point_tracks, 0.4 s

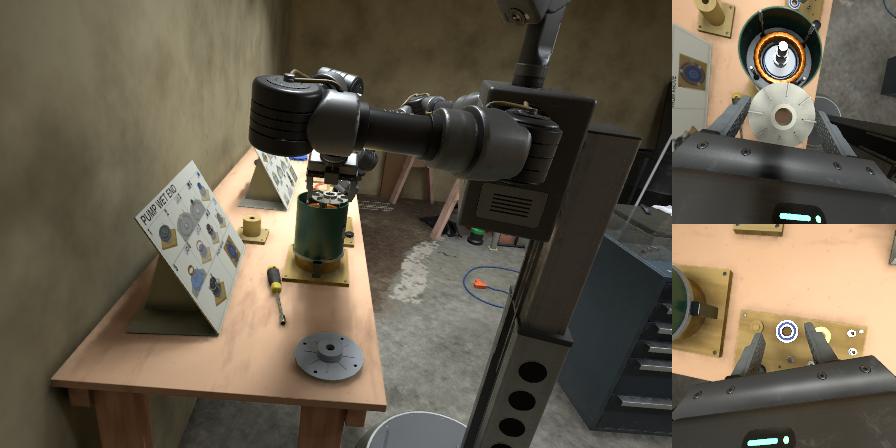R -23 -48 1396, -55 82 16, -34 -40 85, 56. L -14 -74 1011, -8 63 77, 99 11 1, 89. Base. Camera 575, 10 -92 -39
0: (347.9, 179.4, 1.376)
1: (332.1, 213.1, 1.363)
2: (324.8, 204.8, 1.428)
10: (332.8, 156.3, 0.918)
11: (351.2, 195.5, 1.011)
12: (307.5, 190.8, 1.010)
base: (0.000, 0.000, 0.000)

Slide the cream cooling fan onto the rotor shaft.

0: (347.9, 179.4, 1.377)
1: (332.1, 213.0, 1.364)
2: (324.7, 204.8, 1.428)
10: (330.6, 146.9, 0.998)
11: (342.7, 182.6, 1.098)
12: (305.9, 180.1, 1.083)
